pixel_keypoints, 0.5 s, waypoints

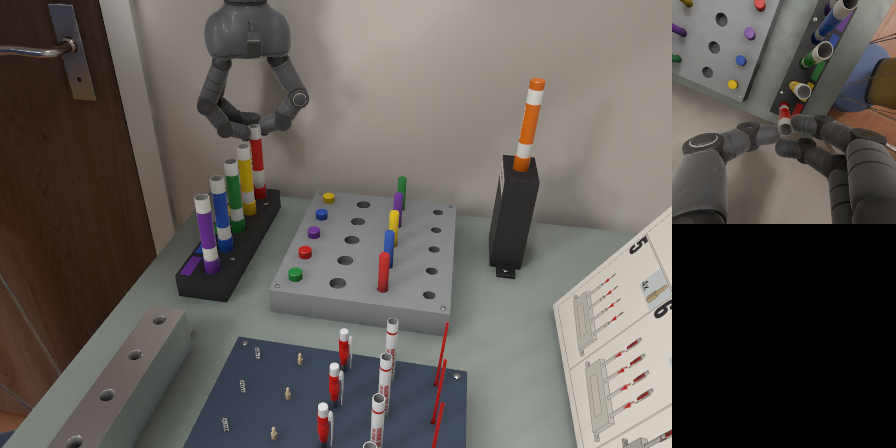R -115 -131 789, -1 85 53, -99 8 -14, 2, tips 0 -16 159, 15 17 161, -15 1 155. Camera 418, -1 -84 -55

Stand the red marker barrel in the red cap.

R399210472424340478391343474t500491499i500508499m500521504
